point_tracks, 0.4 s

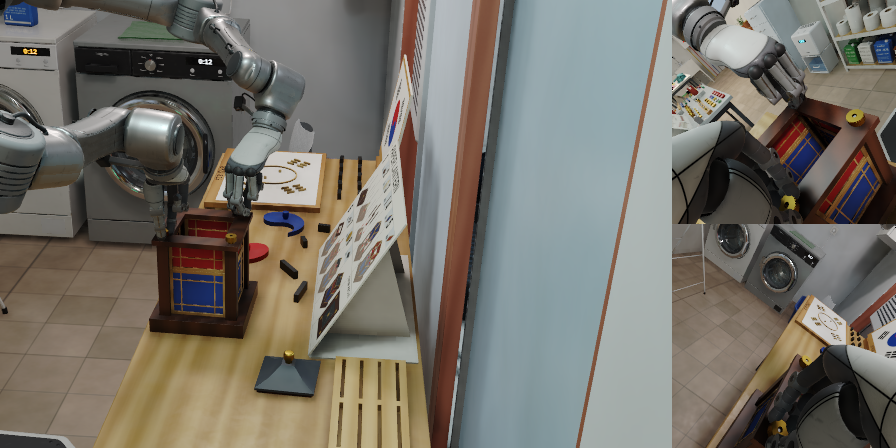R -300 9 1517, -5 92 39, 2 -39 92, 8, tips 17 39 133, 26 64 135, 6 61 134, -11 44 65. L -170 -32 1624, -4 91 42, 42 -37 83, 7, tips 17 -39 133, 25 -64 135, 6 -62 133, -11 -43 66. Base. Camera 842, 4 -91 -41
0: (160.2, 163.0, 1.470)
1: (160.5, 231.6, 1.504)
2: (163.7, 225.3, 1.529)
3: (0.017, 0.039, 0.133)
4: (0.026, 0.064, 0.135)
5: (0.006, 0.061, 0.134)
6: (-0.011, 0.044, 0.065)
10: (242.6, 144.5, 1.574)
11: (246.9, 203.1, 1.635)
12: (239.4, 208.2, 1.612)
13: (0.017, -0.039, 0.133)
14: (0.025, -0.064, 0.135)
15: (0.006, -0.062, 0.133)
16: (-0.011, -0.043, 0.066)
base: (0.000, 0.000, 0.000)

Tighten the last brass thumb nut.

0: (158.3, 163.1, 1.469)
1: (155.9, 229.5, 1.512)
2: (166.1, 226.8, 1.524)
3: (0.017, 0.055, 0.128)
4: (0.024, 0.055, 0.132)
5: (0.006, 0.054, 0.131)
6: (-0.011, 0.045, 0.061)
10: (243.0, 144.1, 1.571)
11: (248.4, 205.1, 1.623)
12: (237.8, 205.8, 1.618)
13: (0.017, -0.055, 0.127)
14: (0.023, -0.051, 0.130)
15: (0.006, -0.057, 0.131)
16: (-0.011, -0.044, 0.062)
